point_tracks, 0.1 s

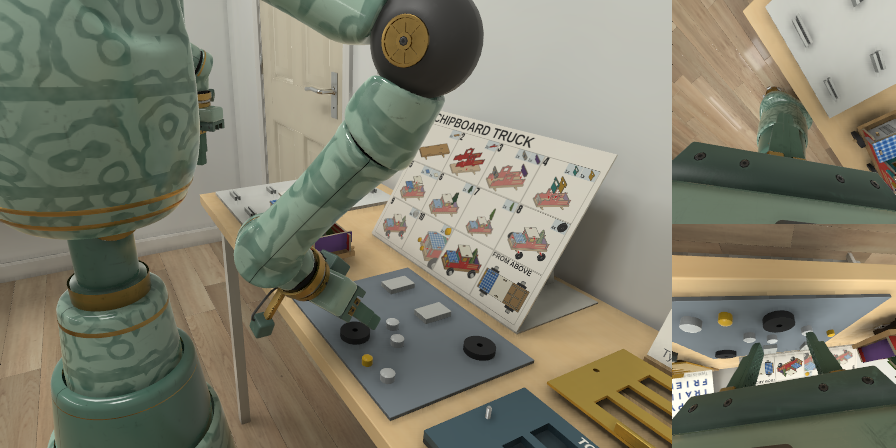R 26 128 727, 50 48 72, -70 -26 66, 60. L -311 -149 1134, -2 92 40, 94 16 -31, 0. Base. Camera 450, 0 -92 -39
0: (308.7, 277.8, 0.641)
1: (373.3, 320.8, 0.700)
2: (333.8, 300.0, 0.754)
10: (195.0, 105.4, 1.086)
11: (203.5, 158.7, 1.131)
12: (196.0, 157.7, 1.137)
base: (0.000, 0.000, 0.000)

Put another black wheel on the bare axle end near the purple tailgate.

0: (309.1, 283.8, 0.644)
1: (373.9, 325.5, 0.704)
2: (334.6, 304.8, 0.757)
10: (195.0, 105.4, 1.087)
11: (203.5, 158.7, 1.131)
12: (196.0, 157.7, 1.138)
